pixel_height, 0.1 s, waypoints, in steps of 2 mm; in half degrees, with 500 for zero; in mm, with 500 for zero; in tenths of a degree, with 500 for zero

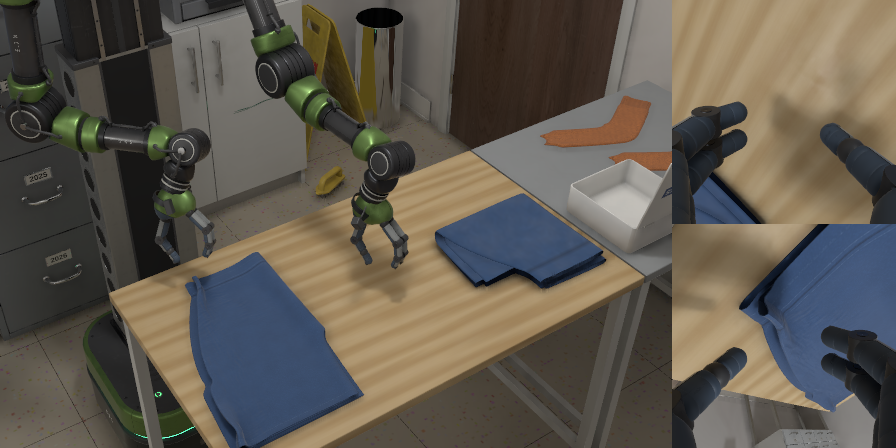R -325 1281 1533, 26 88 -39, 96 -29 -2, 56, tips 0 -37 145, 12 36 147, -12 36 147. L 91 1279 1507, 20 93 -30, -82 32 46, 55, tips 0 37 146, 12 -36 147, -12 -36 147. Base. Camera 2158, 0 62 79, 100 1 0

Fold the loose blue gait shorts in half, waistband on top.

R187253438499483511499i500500500m500500500 L377256439504524491499t500500500i500500500m500500500 B500500500
